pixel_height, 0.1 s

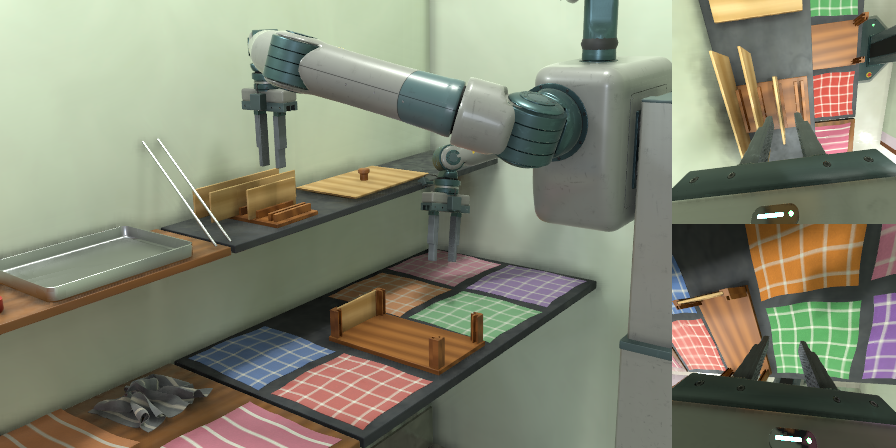R 254 663 2004, -10 96 -27, 84 23 50, 55. L -158 354 1806, 0 100 0, 78 0 -63, 39. Base. Camera 816, -1 27 96, 100 4 0

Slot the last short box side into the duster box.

R445252156517482497500 L271165451500500500500 B500500500
